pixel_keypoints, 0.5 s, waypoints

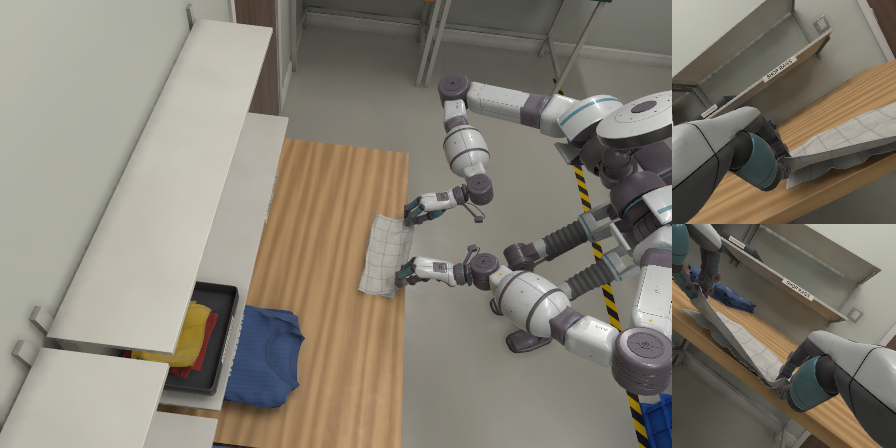R 265 -10 1747, -53 53 66, -84 -26 -47, 0, tips 23 55 151, 31 73 155, 6 64 151. L 211 176 1559, -56 45 70, 83 38 42, 0, tips 20 -53 151, 30 -68 155, 6 -68 153. Base. Camera 2194, 7 -58 -81

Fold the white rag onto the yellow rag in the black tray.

R597465498576495498571492498t501516493i499484494m500499500 L593560499570584500563580497t503483493i499516493m501503499 B500499500
